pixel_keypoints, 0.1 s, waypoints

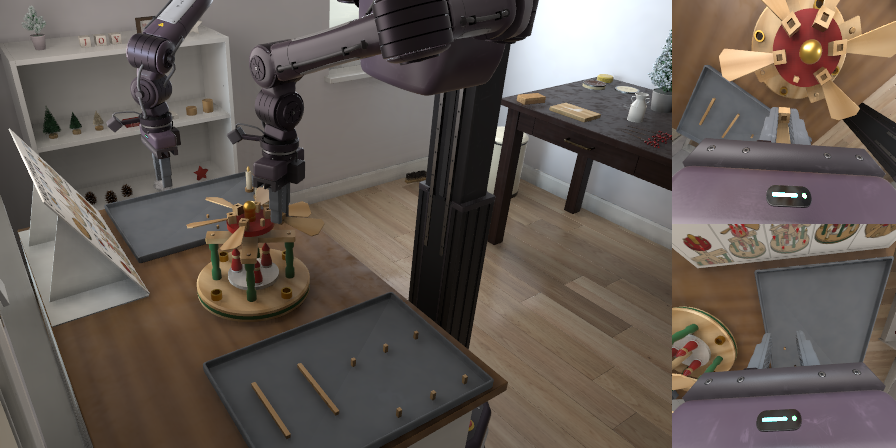R -395 -105 1324, -2 87 50, -55 -43 72, 34. L -107 -19 1097, -4 88 47, 41 -42 81, 15. Base. Camera 747, 2 -87 -50

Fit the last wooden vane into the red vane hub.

R321357499332437500324424500 L432385506437468502431474514 B501500500
